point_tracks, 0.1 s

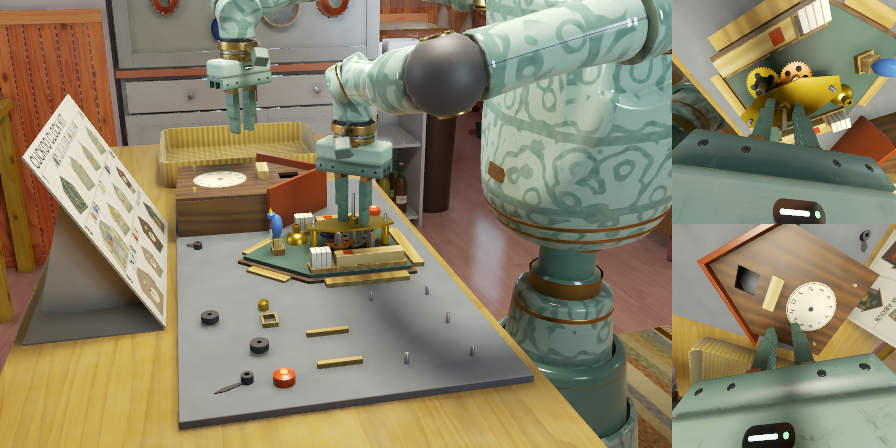R -172 -181 1291, 0 93 36, -69 27 -68, 21. L 28 -15 1127, 0 93 36, -90 -16 40, 26. Base. Camera 475, -1 -93 -36
0: (237.6, 57.5, 1.248)
1: (249.9, 122.2, 1.305)
2: (232.3, 126.1, 1.277)
10: (353.0, 140.7, 1.084)
11: (339.5, 211.7, 1.137)
12: (365.6, 216.0, 1.118)
base: (0.000, 0.000, 0.000)

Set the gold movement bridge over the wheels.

0: (237.7, 57.3, 1.248)
1: (249.9, 122.1, 1.305)
2: (232.4, 126.0, 1.277)
10: (352.9, 139.9, 1.083)
11: (337.9, 210.9, 1.137)
12: (366.8, 215.6, 1.116)
